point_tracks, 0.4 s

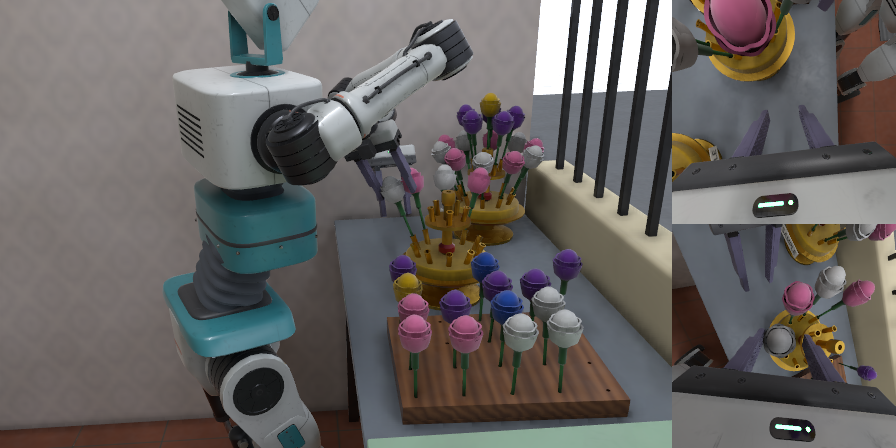R 139 -79 1449, 46 74 49, 85 -20 -50, 70. L 154 -33 1616, 11 99 -5, -98 10 -16, 54. Base. Camera 704, -3 -93 -36
0: (373.0, 147.5, 1.391)
1: (378.2, 193.4, 1.471)
2: (412.7, 184.7, 1.427)
10: (389.3, 164.3, 1.622)
11: (380.8, 211.6, 1.610)
12: (408.5, 208.7, 1.622)
base: (0.000, 0.000, 0.000)

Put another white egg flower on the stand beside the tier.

0: (370.5, 141.5, 1.388)
1: (376.0, 187.7, 1.468)
2: (410.5, 178.8, 1.424)
